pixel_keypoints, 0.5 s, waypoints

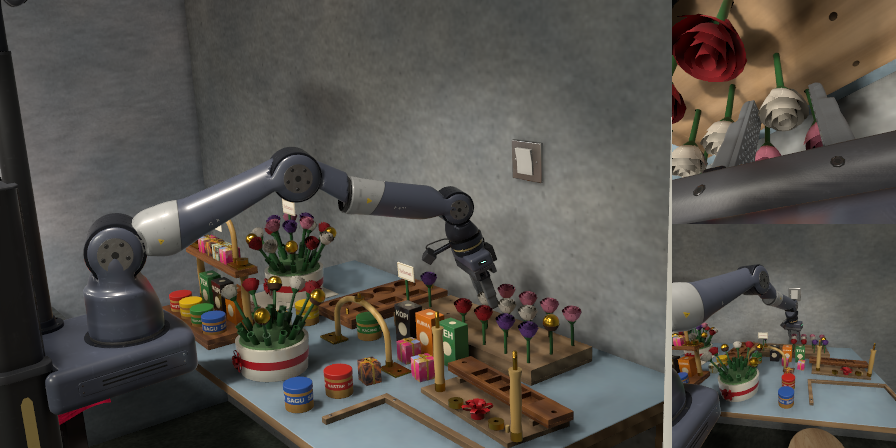R 322 158 1853, 37 87 31, -24 -23 94, 44. Base. Camera 1557, -7 -97 -25

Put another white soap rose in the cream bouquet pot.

R631536500654614505646604495 B500500500
